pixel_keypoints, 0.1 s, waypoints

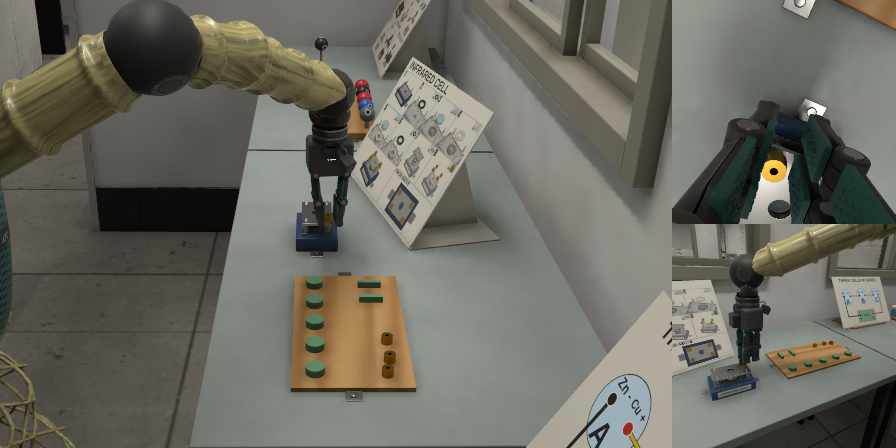R -13 -21 1547, -1 90 44, -99 6 -14, 20. Camera 728, 2 -90 -43

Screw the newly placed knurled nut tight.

R493390504503479503482481503
